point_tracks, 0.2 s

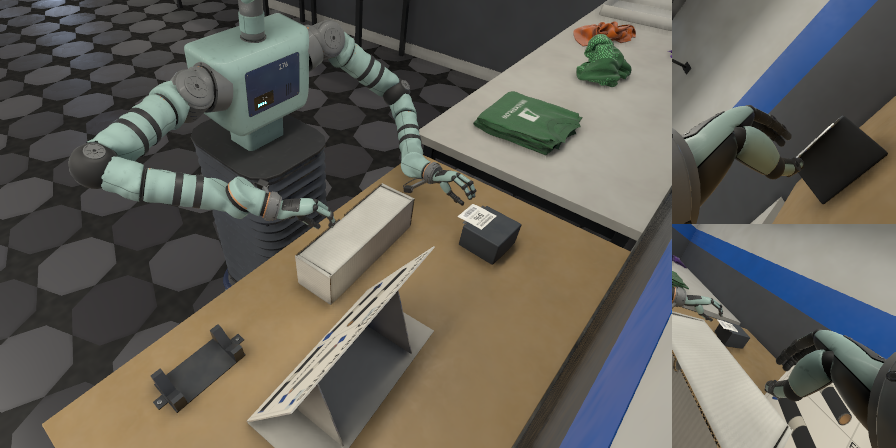R -30 -2 1032, 57 52 64, 81 -26 -52, 26, tips 13 20 105, 18 59 105, 3 59 105. L 367 -72 1250, 59 79 -12, -33 38 87, 29, tips 13 -18 104, 18 -60 105, 3 -60 106. Base. Camera 1705, -1 -72 -69
0: (289.5, 193.5, 0.956)
1: (314.5, 224.6, 1.044)
2: (330.2, 219.5, 1.020)
3: (0.013, 0.020, 0.105)
4: (0.018, 0.059, 0.105)
5: (0.003, 0.059, 0.105)
10: (438.1, 164.7, 1.264)
11: (459.5, 201.3, 1.271)
12: (469.6, 193.9, 1.229)
13: (0.013, -0.018, 0.104)
14: (0.018, -0.060, 0.105)
15: (0.003, -0.060, 0.106)
base: (0.000, 0.000, 0.000)

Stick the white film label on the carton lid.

0: (289.4, 193.4, 0.955)
1: (314.4, 224.5, 1.044)
2: (330.2, 219.4, 1.020)
4: (0.018, 0.058, 0.105)
5: (0.003, 0.058, 0.105)
10: (441.9, 169.4, 1.263)
11: (463.2, 206.1, 1.270)
12: (473.4, 198.9, 1.227)
14: (0.018, -0.060, 0.106)
